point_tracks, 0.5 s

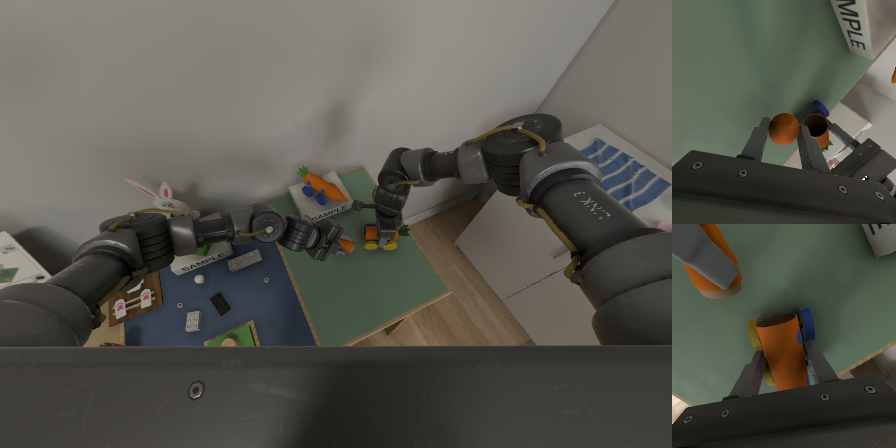R 140 36 837, 0 53 85, 2 -85 53, 53. L 27 62 806, 61 19 77, 52 -83 -20, 38. Base. Head 0 58. Camera 770, 0 -52 -85
0: (385.7, 213.0, 0.735)
1: (380.5, 244.7, 0.818)
2: (378.9, 224.5, 0.856)
10: (318.0, 237.4, 0.713)
11: (349.1, 235.5, 0.800)
12: (339.1, 251.3, 0.811)
base: (0.000, 0.000, 0.000)
head: (-0.003, 1.019)

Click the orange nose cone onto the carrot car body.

0: (385.9, 213.4, 0.737)
1: (380.7, 244.9, 0.820)
2: (379.1, 224.7, 0.858)
10: (313.6, 222.9, 0.750)
11: (346.4, 225.4, 0.828)
12: (344.0, 243.2, 0.811)
